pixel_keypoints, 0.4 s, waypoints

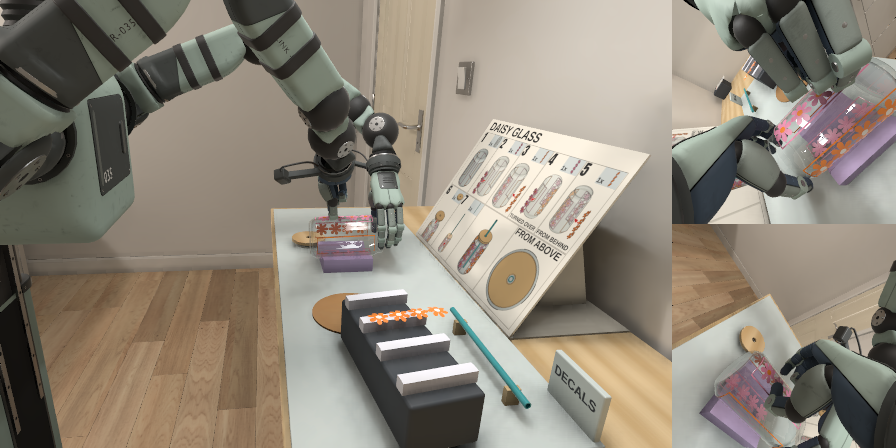R -6 -16 824, 12 88 45, -8 -45 89, 7, tips 14 25 90, 15 51 92, 5 36 62, -8 34 56. L 81 20 848, -4 93 37, -15 -37 92, 59, tips 13 -5 104, 18 -78 105, 4 -75 105, -10 -72 102. Base. Camera 356, 3 -95 -32

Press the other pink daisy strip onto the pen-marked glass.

R485401504494497507494490501t500502500i500499500m500500501r500500499 L547422499538504492546524507t501486499i499514500m500500500r500500500 B500500500
